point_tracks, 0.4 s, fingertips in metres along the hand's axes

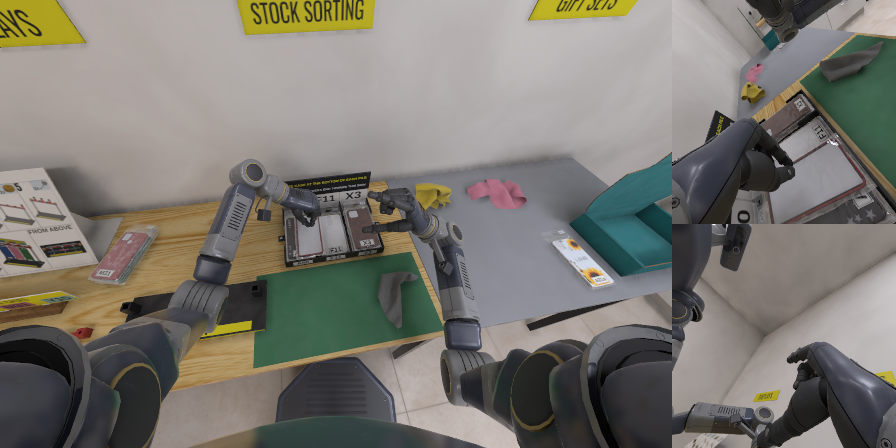R 72 -22 483, -100 0 0, 0 -60 -80, 71, tips 15 -12 123, 15 105 124, 6 43 74, -10 40 66, -21 39 60. L -79 -3 703, 8 59 80, -98 18 -4, 0, tips 15 -39 125, 17 -51 125, 6 -44 72, -10 -40 64, -21 -39 57. Base. Head 0 53. Camera 655, 0 -60 -80
0: (425.3, 212.8, 0.483)
1: (366.5, 225.5, 0.520)
2: (371.6, 198.1, 0.447)
3 thumb: (0.015, -0.012, 0.123)
4 index: (0.015, 0.105, 0.124)
5 middle: (0.006, 0.043, 0.074)
6 ring: (-0.010, 0.040, 0.066)
7 little: (-0.021, 0.039, 0.060)
10: (301.7, 195.5, 0.607)
11: (306.1, 222.7, 0.703)
12: (312.5, 221.5, 0.703)
13 thumb: (0.015, -0.039, 0.125)
14 index: (0.017, -0.051, 0.125)
15 middle: (0.006, -0.044, 0.072)
16 ring: (-0.010, -0.040, 0.064)
17 little: (-0.021, -0.039, 0.057)
base: (0.000, 0.000, 0.000)
head: (-0.001, 0.924)

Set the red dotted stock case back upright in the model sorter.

3 thumb: (0.015, -0.011, 0.123)
5 middle: (0.006, 0.044, 0.073)
10: (301.0, 198.9, 0.619)
11: (293.6, 227.1, 0.713)
12: (321.3, 222.4, 0.718)
13 thumb: (0.015, 0.010, 0.124)
14 index: (0.015, -0.103, 0.125)
15 middle: (0.006, -0.044, 0.074)
16 ring: (-0.010, -0.040, 0.066)
17 little: (-0.021, -0.039, 0.060)
head: (0.002, 0.924)
